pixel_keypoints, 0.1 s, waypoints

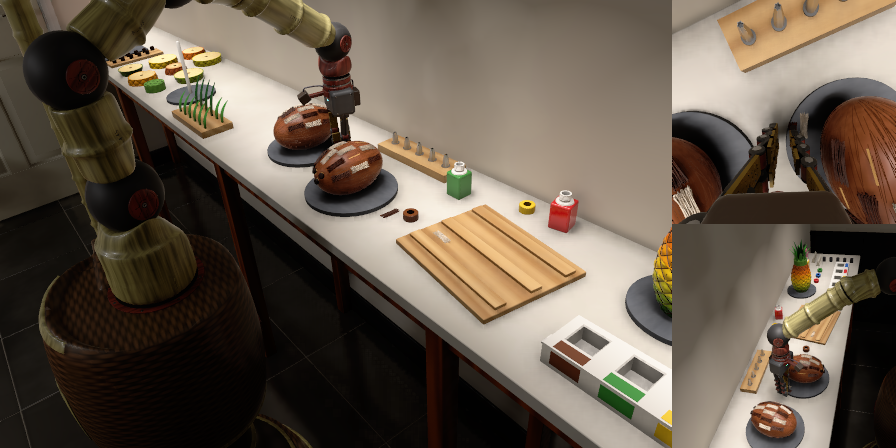R 22 -166 1367, 11 82 56, 26 52 -82, 18. Base. Camera 1510, -11 -83 -55

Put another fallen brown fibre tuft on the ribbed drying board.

R498332499 B500501500
